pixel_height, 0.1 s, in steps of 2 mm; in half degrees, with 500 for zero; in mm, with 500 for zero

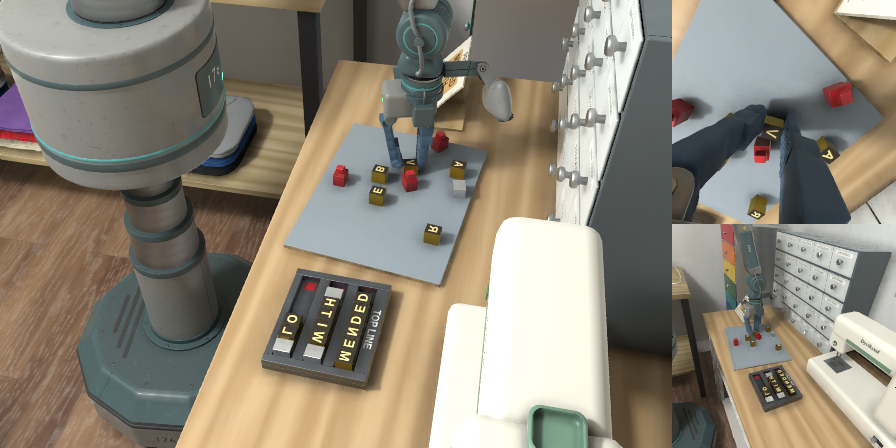R 118 792 961, 1 100 0, 100 0 5, 23. Camera 1581, -2 70 71, 100 2 0

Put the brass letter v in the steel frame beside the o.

R416157396500500500477
